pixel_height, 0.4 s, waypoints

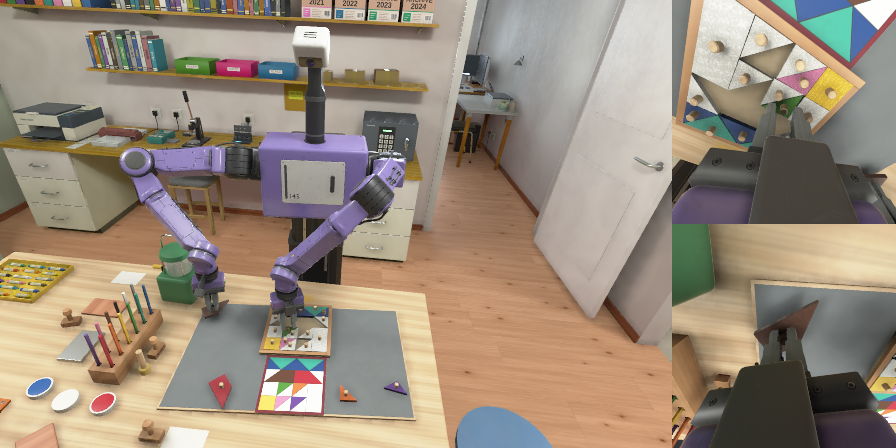R -376 854 884, 0 100 0, 98 0 22, 10. L -118 852 813, 0 100 0, -94 0 -33, 23. Base. Camera 907, 2 51 86, 100 -4 0

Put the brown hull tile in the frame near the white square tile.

R221301075500557500498 L294325074500516500500 B500500500
